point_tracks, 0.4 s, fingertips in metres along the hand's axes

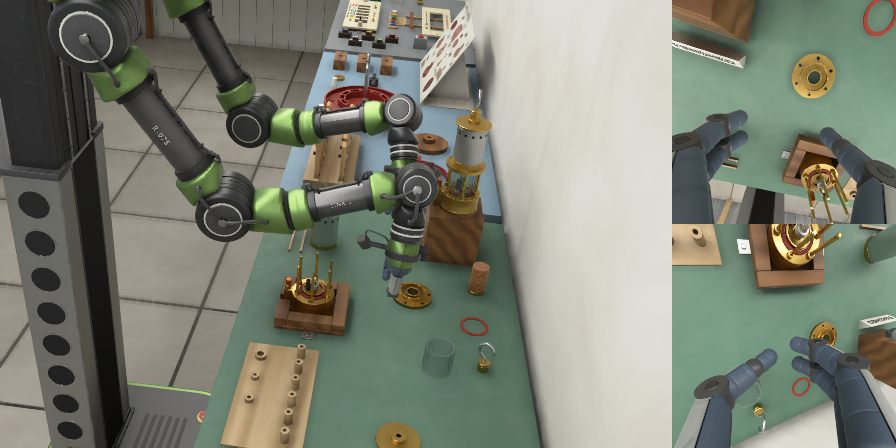R 110 114 1477, -11 57 82, 13 -81 58, 13, tips 0 -16 145, 12 15 147, -12 15 147. L 135 -10 1670, -8 84 54, 10 54 -83, 74, tips 0 46 145, 12 -45 147, -12 -45 146. Base. Camera 1901, 8 -84 -54
0: (401.8, 248.3, 1.379)
1: (390.0, 288.4, 1.468)
2: (391.5, 274.0, 1.487)
3 thumb: (0.000, -0.016, 0.145)
4 index: (0.012, 0.015, 0.147)
5 middle: (-0.012, 0.015, 0.147)
10: (402.3, 171.2, 1.606)
11: (399.3, 230.1, 1.631)
12: (392.0, 207.4, 1.709)
13 thumb: (0.000, 0.046, 0.145)
14 index: (0.012, -0.045, 0.147)
15 middle: (-0.012, -0.045, 0.146)
base: (0.000, 0.000, 0.000)

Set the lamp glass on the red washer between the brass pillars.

0: (406.1, 253.1, 1.368)
1: (392.6, 291.3, 1.459)
2: (389.2, 276.2, 1.476)
3 thumb: (0.000, -0.015, 0.145)
5 middle: (-0.012, 0.014, 0.147)
10: (402.4, 171.3, 1.606)
11: (399.5, 230.3, 1.630)
12: (392.1, 207.5, 1.710)
13 thumb: (0.000, 0.047, 0.145)
14 index: (0.012, -0.045, 0.146)
